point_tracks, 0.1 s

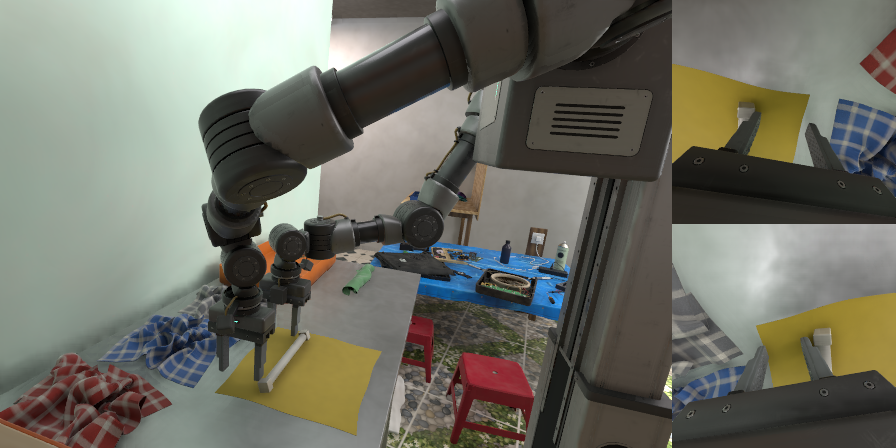R -124 242 845, -8 97 21, 96 13 -26, 46. L -177 268 674, -7 97 22, -96 -13 26, 63. Base. Camera 452, 8 -97 -21
0: (284.6, 278.0, 0.820)
1: (269.3, 323.3, 0.854)
2: (295.1, 329.2, 0.837)
10: (241.2, 307.3, 0.648)
11: (220.9, 361.5, 0.685)
12: (260.0, 371.9, 0.663)
base: (0.000, 0.000, 0.000)

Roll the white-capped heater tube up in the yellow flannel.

0: (284.4, 278.0, 0.820)
1: (269.1, 323.2, 0.854)
2: (295.0, 329.1, 0.836)
10: (242.1, 310.9, 0.648)
11: (222.1, 364.9, 0.684)
12: (259.9, 375.3, 0.663)
